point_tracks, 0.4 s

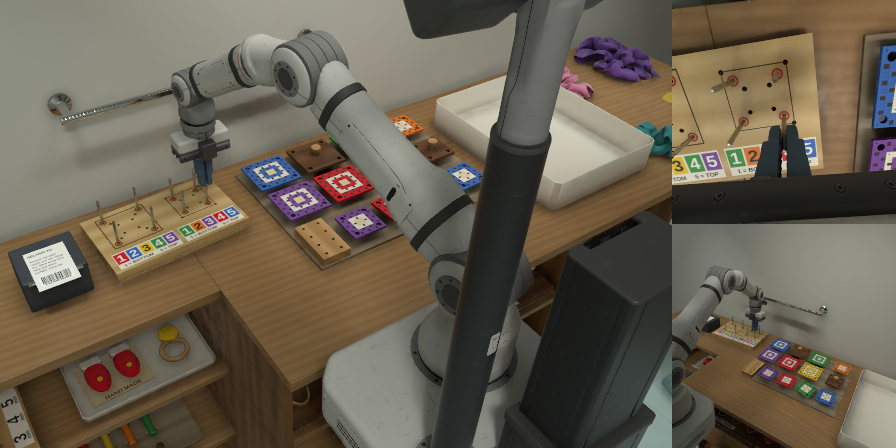R -280 -96 1505, -2 77 64, 84 -34 43, 5. Base. Camera 994, 2 -77 -64
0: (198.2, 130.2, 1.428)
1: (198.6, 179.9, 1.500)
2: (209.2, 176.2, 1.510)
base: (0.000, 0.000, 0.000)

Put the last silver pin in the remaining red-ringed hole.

0: (199.6, 142.0, 1.446)
1: (200.9, 190.1, 1.519)
2: (209.4, 187.2, 1.528)
